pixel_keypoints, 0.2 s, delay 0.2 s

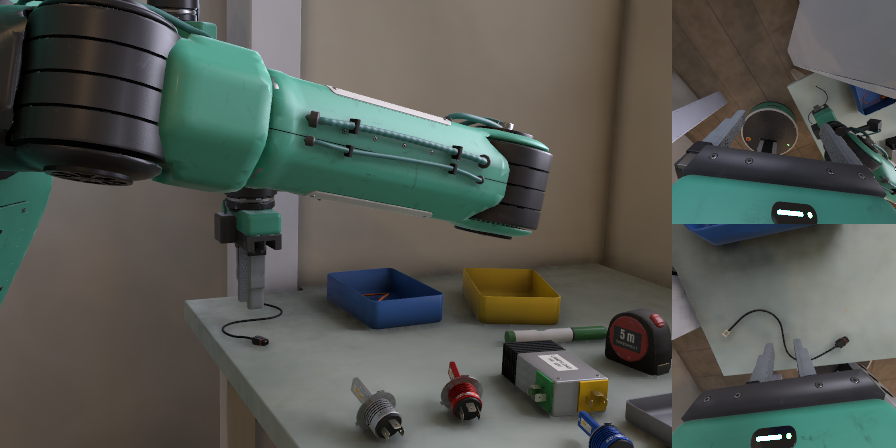R -114 96 1114, -2 98 19, 42 18 -89, 29. L -225 -158 1163, -2 98 19, 96 8 -27, 110. Camera 345, 2 -98 -19

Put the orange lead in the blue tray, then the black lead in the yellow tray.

R415501504409624504421640505 L338199500
